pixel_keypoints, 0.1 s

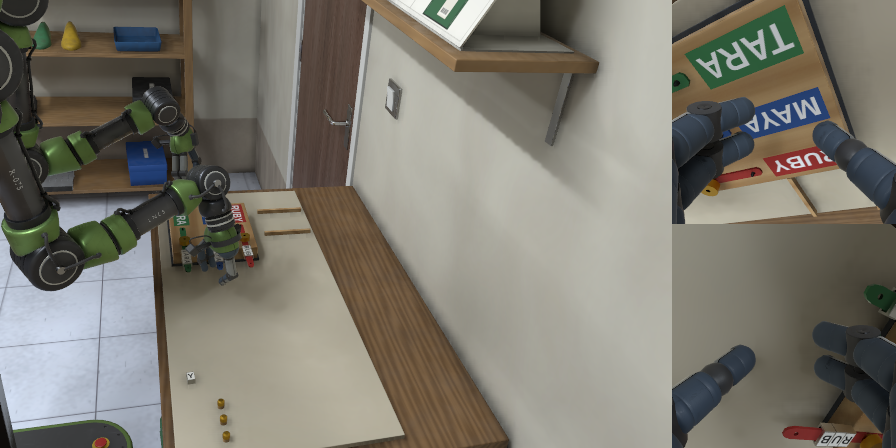R -275 109 1474, -24 68 70, -67 -64 38, 35, tips 0 -26 146, 12 25 147, -12 26 147. L -389 -113 1731, 11 92 39, 24 -40 88, 35, tips 0 26 146, 12 -26 147, -12 -25 146. Base. Camera 957, 10 -86 -51

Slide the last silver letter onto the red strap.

R375543461383594476380567478t500500500i500500500m500500500 L347371500360430502350442498t500500500i500500500m500500500 B500500500
